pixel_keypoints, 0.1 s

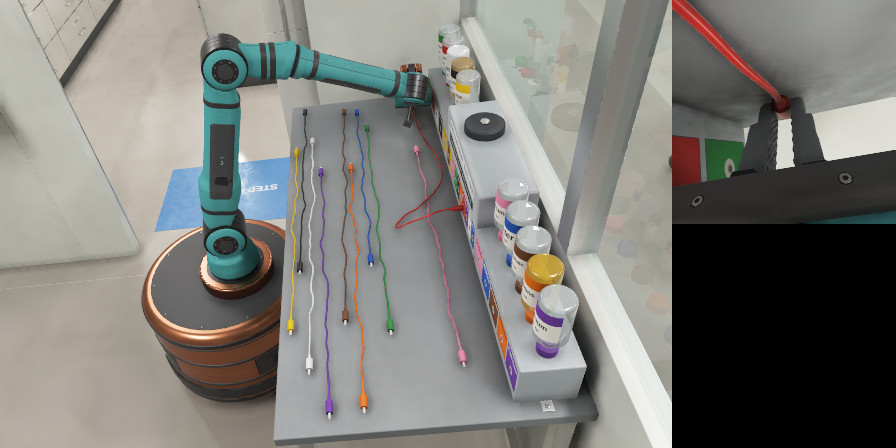R 253 -396 1883, 12 0 99, -99 5 12, 13. Camera 1031, -11 -73 -68

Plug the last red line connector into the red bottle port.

R573295488576309489570309488
